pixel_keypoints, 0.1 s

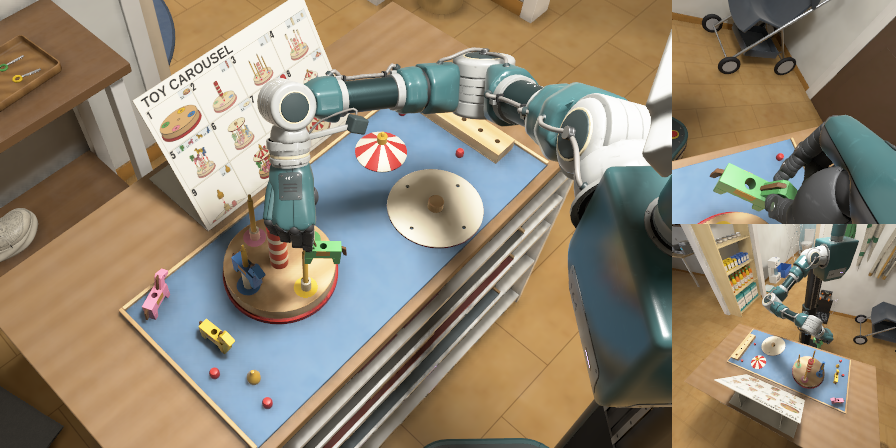R -44 24 1125, 8 57 82, -2 82 -57, 3, tips 15 33 124, 16 58 126, 7 44 64, -10 43 57, -22 42 52. Base. Camera 1193, 1 -56 -83

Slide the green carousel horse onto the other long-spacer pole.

R459421505470487503468501505t501510497i501490497m500500500r500500500l500500500 B500500500
